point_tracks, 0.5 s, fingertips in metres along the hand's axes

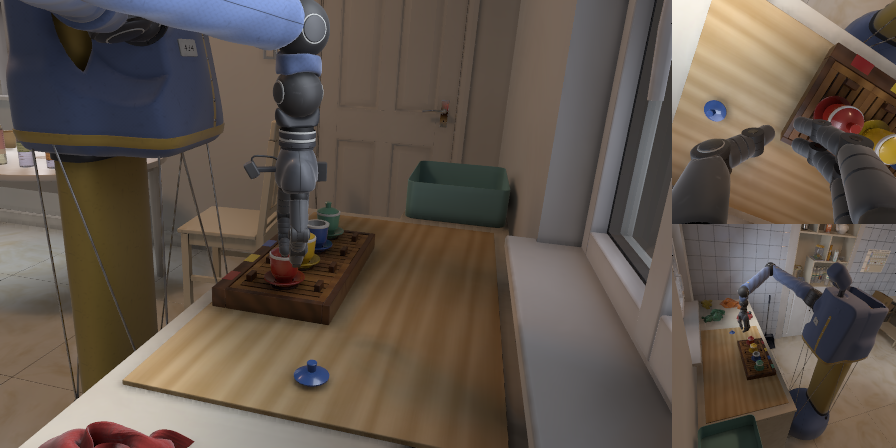R -71 44 910, -5 95 31, -18 -31 93, 23, tips 0 -23 177, 15 22 178, -15 22 178. Base. Camera 475, 4 -95 -30
0: (295.4, 180.4, 0.873)
1: (295.2, 252.8, 0.890)
2: (292.6, 244.0, 0.930)
3 thumb: (0.000, -0.023, 0.177)
4 index: (0.015, 0.022, 0.178)
5 middle: (-0.015, 0.022, 0.178)
base: (0.000, 0.000, 0.000)

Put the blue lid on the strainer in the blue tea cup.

0: (307.4, 220.5, 0.783)
1: (307.1, 300.5, 0.799)
2: (303.7, 288.5, 0.839)
3 thumb: (0.000, -0.024, 0.177)
